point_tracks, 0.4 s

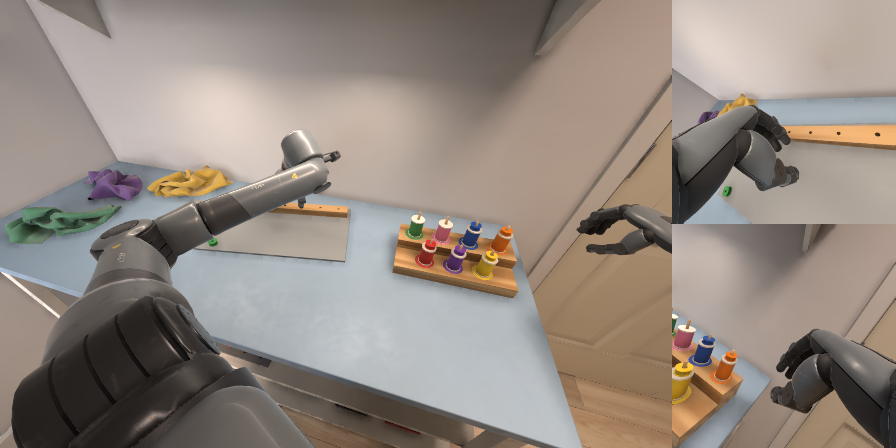R 526 29 540, -18 36 91, 7 -92 38, 23, tips 17 27 123, 25 66 125, 6 66 125, -14 67 121. L -114 -73 765, 2 76 65, 55 53 -64, 35, tips 17 -21 124, 26 -73 125, 6 -72 125, -13 -40 67. Base. Head 41 40. Camera 548, 0 -77 -64
0: (669.5, 213.7, 0.431)
1: (594.1, 246.8, 0.532)
2: (587.9, 227.3, 0.549)
3: (0.017, 0.027, 0.123)
4: (0.025, 0.066, 0.125)
5: (0.006, 0.066, 0.125)
6: (-0.014, 0.067, 0.121)
10: (290.4, 160.0, 0.688)
11: (300.2, 202.3, 0.748)
12: (291.6, 193.6, 0.783)
13: (0.017, -0.021, 0.124)
14: (0.026, -0.073, 0.125)
15: (0.006, -0.072, 0.125)
16: (-0.013, -0.040, 0.067)
base: (0.000, 0.000, 0.000)
head: (0.715, 0.697)

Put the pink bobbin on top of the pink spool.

0: (669.5, 213.7, 0.431)
1: (594.2, 246.8, 0.532)
2: (588.0, 227.2, 0.549)
6: (-0.015, 0.067, 0.121)
10: (264.5, 160.5, 0.713)
11: (277.8, 200.4, 0.777)
12: (265.7, 194.1, 0.803)
13: (0.016, -0.022, 0.124)
14: (0.025, -0.073, 0.125)
head: (0.714, 0.697)
